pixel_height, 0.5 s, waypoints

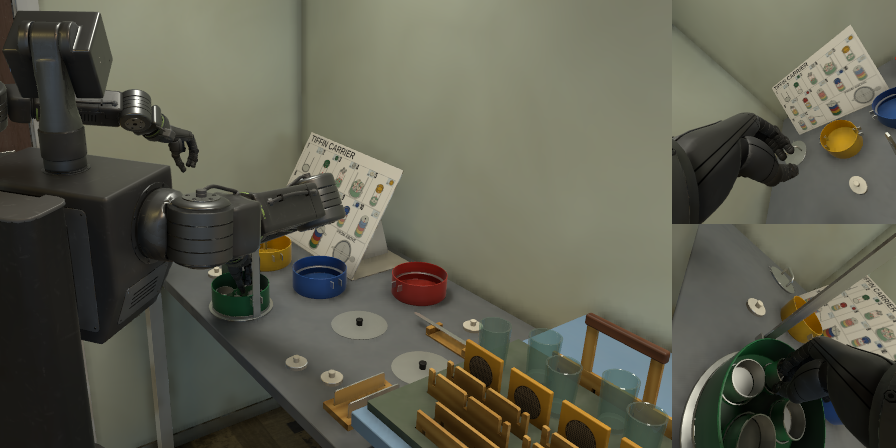R -203 781 1507, 12 99 4, 14 -5 99, 0, tips 12 34 105, 19 45 105, 5 46 105, -9 36 47, -18 35 43. L -338 520 1614, 11 98 17, -51 21 -83, 12, tips 12 -27 105, 20 -51 105, 5 -51 105, -8 -33 56, -18 -32 50. Base. Camera 820, 1 38 93, 100 -2 0

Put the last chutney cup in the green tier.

R242288034504500494500t501516494i499492497m499491495r500500500l500500500 L186164300500500500501t500500500r500500500l500500500 B500500500
